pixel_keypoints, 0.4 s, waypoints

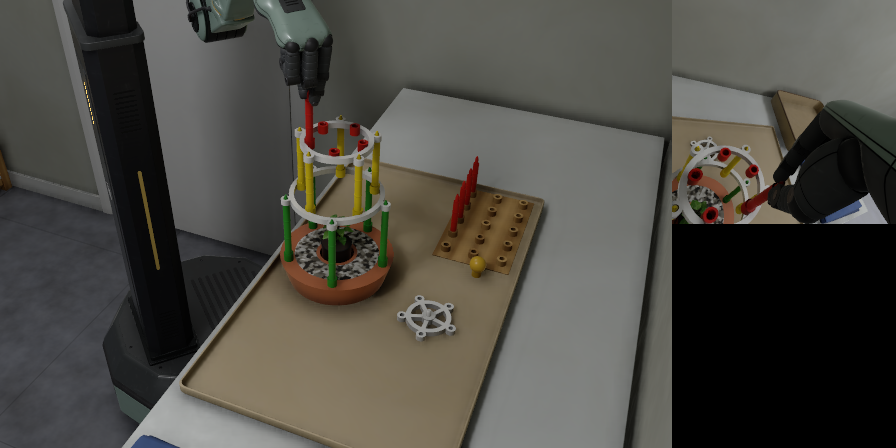R -41 -206 1126, 2 82 57, 47 50 -73, 0, tips 19 43 149, 22 67 151, 8 53 79, -14 51 70. Base. Camera 907, 0 -80 -60

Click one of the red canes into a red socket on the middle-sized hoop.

R468187499469295502477305496t501492500i499509499m500500502r500498504 B500500500
